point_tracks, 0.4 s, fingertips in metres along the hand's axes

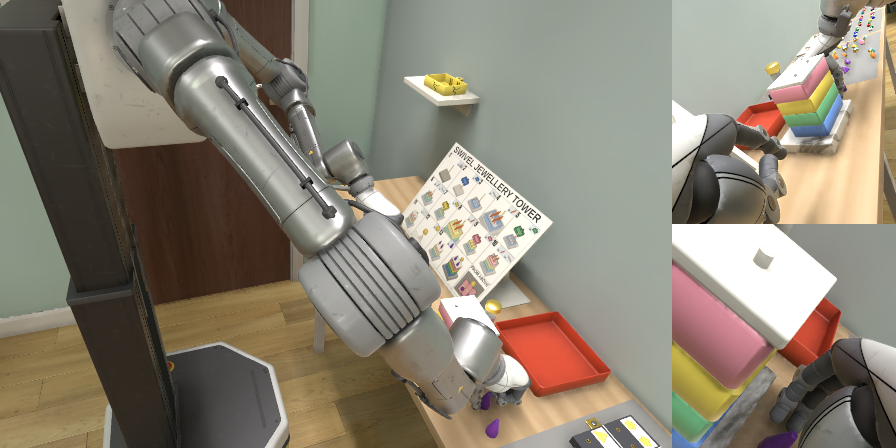R 284 328 826, -7 81 58, 94 -14 30, 33, tips 15 26 134, 25 76 136, 7 76 135, -11 44 71. L 103 68 1019, 0 93 37, -83 -21 52, 0, tips 27 -85 102, 31 -119 131, 5 -44 71, -11 -41 63. Base. Camera 1550, 6 -81 -58
0: (505.1, 357.2, 0.757)
1: (474.4, 401.5, 0.818)
2: (498.3, 394.1, 0.835)
3 thumb: (0.015, 0.026, 0.134)
4 index: (0.025, 0.076, 0.136)
5 middle: (0.007, 0.076, 0.135)
6 ring: (-0.011, 0.044, 0.071)
10: (381.1, 203.3, 0.975)
11: (375.5, 251.2, 1.025)
12: (383.1, 253.3, 1.014)
13 thumb: (0.027, -0.085, 0.102)
14 index: (0.031, -0.119, 0.131)
15 middle: (0.005, -0.044, 0.071)
16 ring: (-0.011, -0.041, 0.063)
base: (0.000, 0.000, 0.000)

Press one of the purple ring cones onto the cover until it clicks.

0: (505.0, 357.2, 0.757)
1: (477.6, 400.6, 0.820)
2: (495.2, 395.0, 0.832)
3 thumb: (0.016, 0.033, 0.134)
4 index: (0.025, 0.066, 0.136)
5 middle: (0.006, 0.069, 0.135)
10: (381.2, 203.3, 0.975)
11: (375.6, 251.2, 1.025)
12: (383.1, 253.3, 1.014)
13 thumb: (0.027, -0.086, 0.103)
15 middle: (0.006, -0.043, 0.070)
